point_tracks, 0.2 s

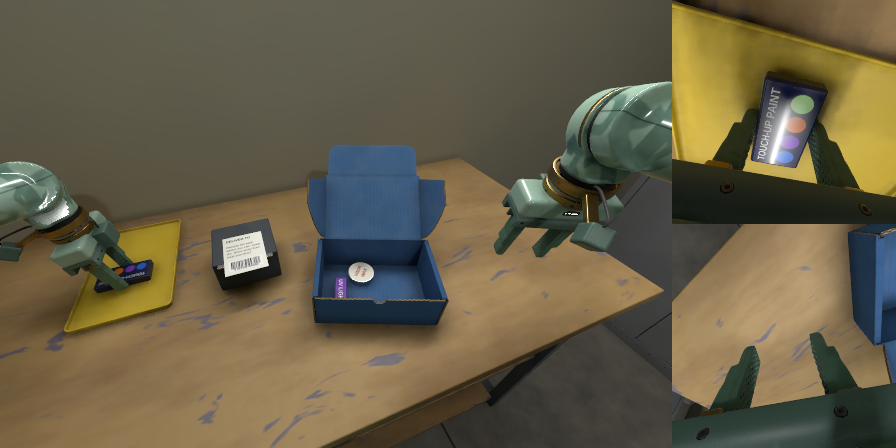R 294 36 434, 1 64 77, -100 -6 7, 50. L -433 99 553, 14 72 68, -35 -61 71, 49. Base. Head 0 40. Camera 454, 0 -76 -64
0: (568.7, 191.1, 0.341)
1: (543.1, 247.5, 0.432)
2: (497.0, 244.3, 0.437)
10: (74.0, 230.8, 0.471)
11: (124.5, 260.0, 0.578)
12: (117.5, 285.3, 0.528)
base: (0.000, 0.000, 0.000)
head: (0.001, 0.700)

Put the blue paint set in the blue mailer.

0: (568.9, 191.1, 0.341)
1: (543.2, 247.4, 0.431)
2: (497.1, 244.3, 0.437)
10: (65.5, 220.2, 0.456)
11: (118.7, 253.0, 0.561)
12: (111.6, 276.4, 0.515)
head: (-0.002, 0.700)
